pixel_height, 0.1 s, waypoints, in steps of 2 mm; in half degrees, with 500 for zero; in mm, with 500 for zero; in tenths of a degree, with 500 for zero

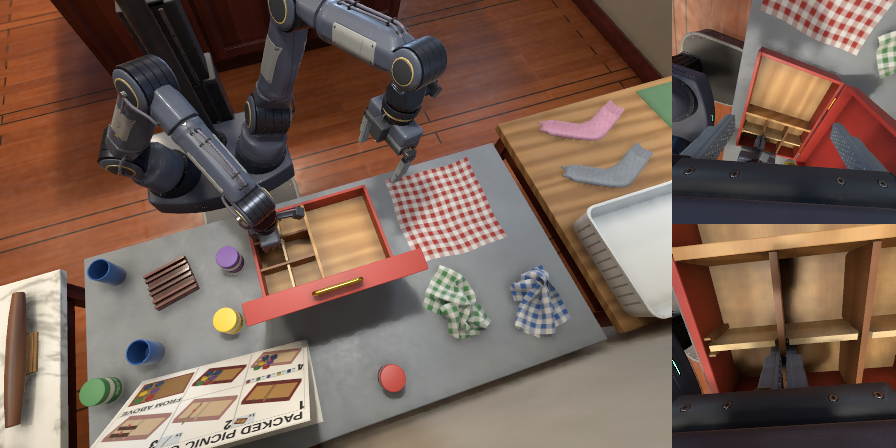R -186 884 313, 0 100 0, 29 0 -96, 5. L 84 619 408, -17 98 -12, 54 0 -84, 110. Base. Camera 1730, -2 93 38, 100 2 0

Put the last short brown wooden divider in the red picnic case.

R273239423500499501523 L378155556 B500500500
